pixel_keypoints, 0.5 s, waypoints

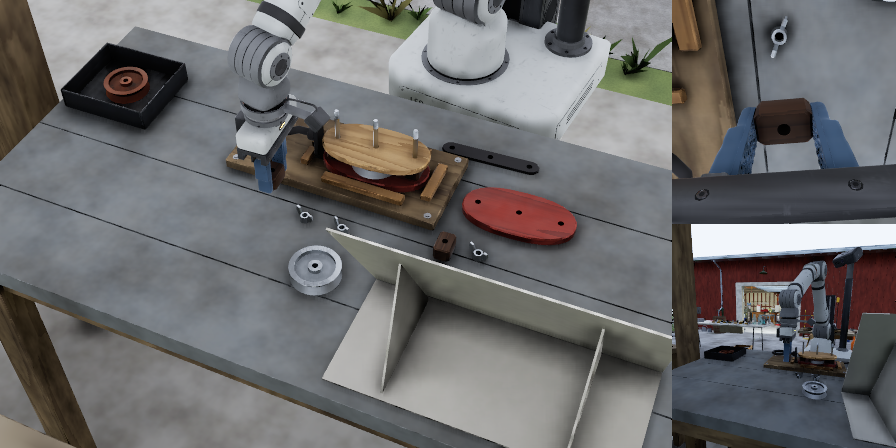R -97 -76 1477, 3 68 73, -39 69 -62, 39. Base. Camera 1932, -4 -68 -73

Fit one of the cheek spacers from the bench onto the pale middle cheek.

R458247484468329483456357488 B500500500
